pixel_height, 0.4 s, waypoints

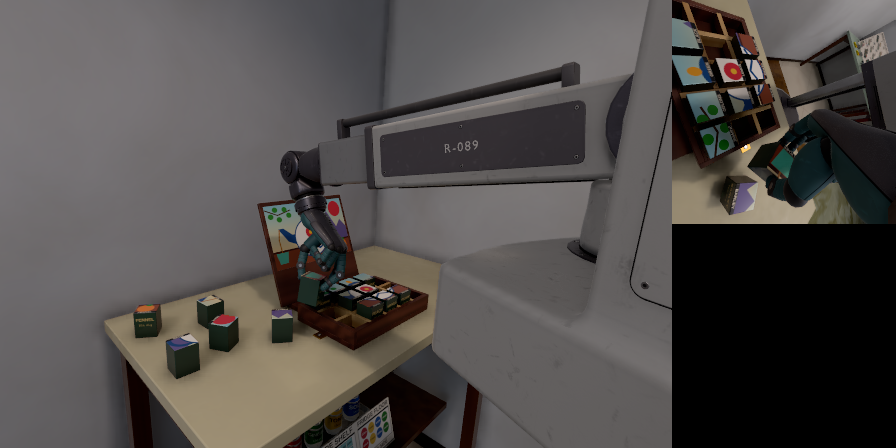R -30 273 698, -33 92 -19, 90 25 -35, 38, tips 15 18 122, 23 71 123, 6 71 123, -8 28 65, -17 31 57. Base. Camera 390, 1 22 98, 100 -4 0

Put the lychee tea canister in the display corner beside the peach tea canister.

R355287102499540500485t501509499i499495499m500496499r500500498l501500501 B500500500
